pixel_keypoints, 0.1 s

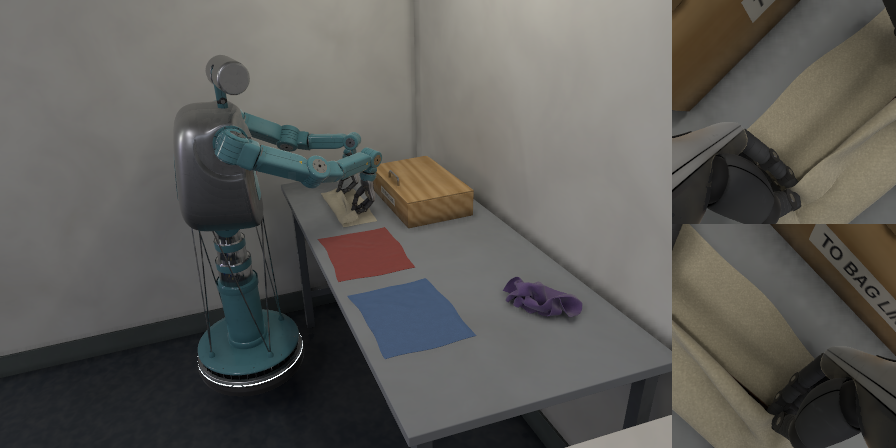R 70 -62 2209, -67 73 13, 69 55 47, 0, tips 13 48 121, 21 53 125, 7 57 127. L 15 -144 2383, -67 73 13, -69 -55 -47, 0, tips 15 -44 123, 22 -54 125, 2 -51 124. Base. Camera 963, -8 -89 -44

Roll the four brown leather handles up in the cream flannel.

R537443500515473500518477500t507526486i498478489m498485492 L521418500t505469482i497523488m502508495 B500500500
